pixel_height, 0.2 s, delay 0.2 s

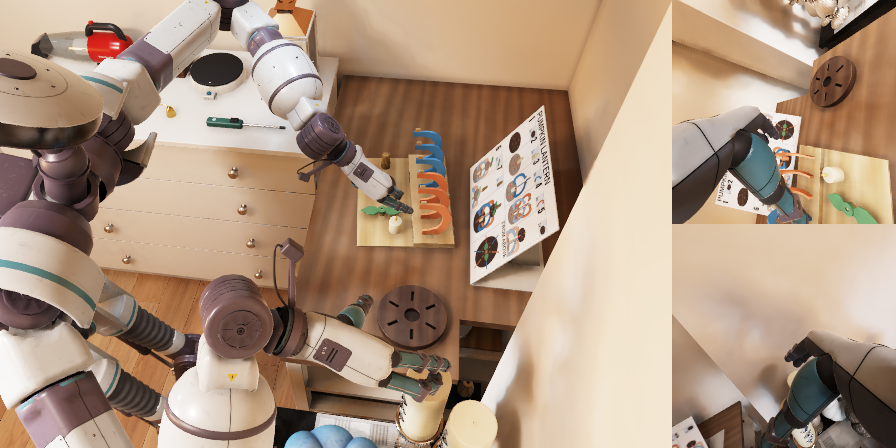R 71 727 368, 55 66 52, 67 2 -74, 119, tips 21 -14 152, 30 130 154, 6 130 155. L 98 1059 926, 41 82 40, -70 0 71, 86, tips 21 14 152, 22 -129 153, 8 -55 93. Base. Camera 1253, -2 79 62, 100 3 0

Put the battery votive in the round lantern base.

R399335525t500500500i500500500m500500500 L385205146500500500484t500491501i500517502m500501501 B500500500
